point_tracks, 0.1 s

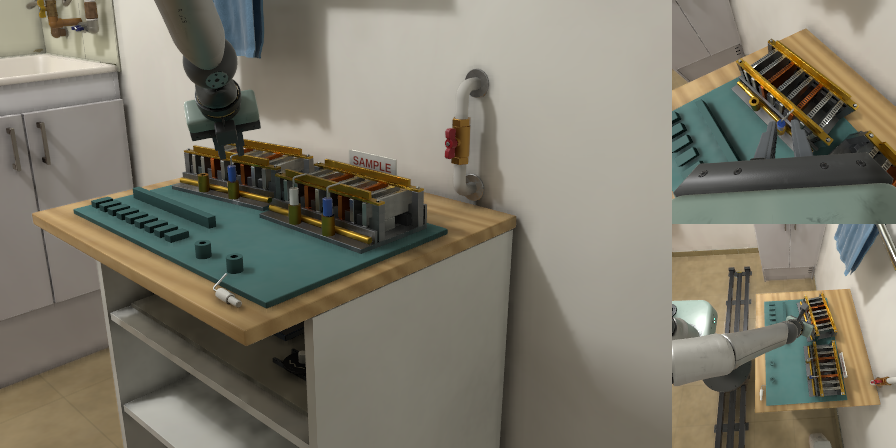R -179 -127 1231, 0 47 88, 97 -20 10, 20. Base. Camera 400, -2 -94 -34
0: (219.6, 104.9, 1.125)
1: (218.1, 150.5, 1.229)
2: (241.2, 146.1, 1.233)
base: (0.000, 0.000, 0.000)

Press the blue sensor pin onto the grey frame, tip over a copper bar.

0: (197.4, 106.5, 1.124)
1: (213.6, 147.6, 1.234)
2: (235.7, 145.3, 1.225)
